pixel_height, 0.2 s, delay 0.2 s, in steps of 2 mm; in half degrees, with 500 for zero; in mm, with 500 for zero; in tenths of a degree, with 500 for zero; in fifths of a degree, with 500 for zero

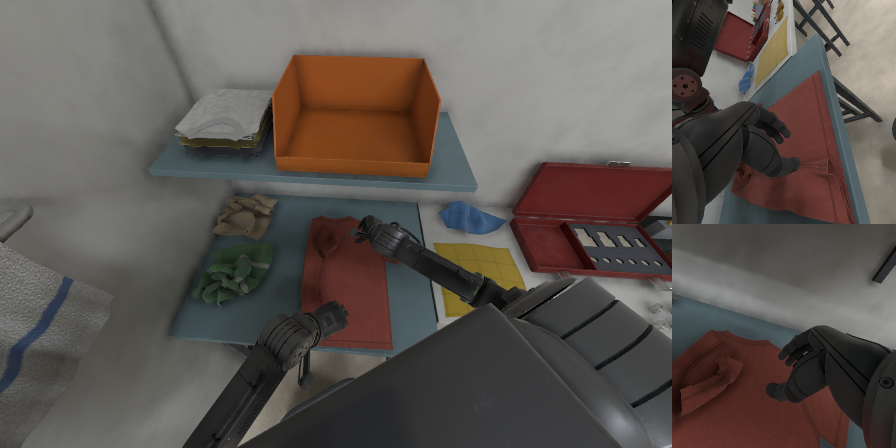R 74 612 446, -38 90 19, 28 -8 96, 35, tips 13 15 104, 17 63 105, 3 63 105, -10 64 102, -24 65 92. L -13 624 176, -11 96 24, -90 0 -43, 29, tips 12 -19 104, 18 -60 106, 3 -60 105, -11 -61 102, -23 -62 92. Base. Head -26 52. Camera 1476, 0 78 62, 100 0 0

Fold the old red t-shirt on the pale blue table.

R358233432500500500500t500500500i500500500m500500500r500500500l500500500 L329325426500500500499t500500500i500500500m500500500r500500500l500500500 B479474457
